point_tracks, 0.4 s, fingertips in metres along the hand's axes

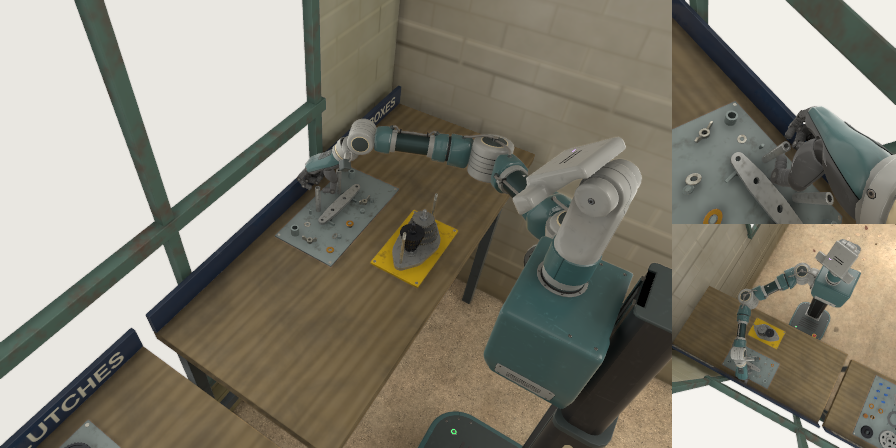R -52 -90 1471, -8 75 66, -97 -22 14, 16, tips 17 25 106, 17 69 107, 6 44 74, -10 41 66, -21 39 60. Base. Camera 1091, 0 -68 -73
0: (318.7, 155.1, 1.392)
1: (322.6, 192.1, 1.469)
2: (310.1, 189.4, 1.474)
3 thumb: (0.017, 0.025, 0.106)
4 index: (0.017, 0.069, 0.107)
5 middle: (0.006, 0.044, 0.074)
6 ring: (-0.010, 0.041, 0.066)
7 little: (-0.021, 0.039, 0.060)
base: (0.000, 0.000, 0.000)

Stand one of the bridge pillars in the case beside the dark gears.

0: (318.8, 156.7, 1.395)
1: (322.7, 193.6, 1.472)
2: (310.1, 190.8, 1.477)
3 thumb: (0.017, 0.024, 0.106)
6 ring: (-0.010, 0.041, 0.065)
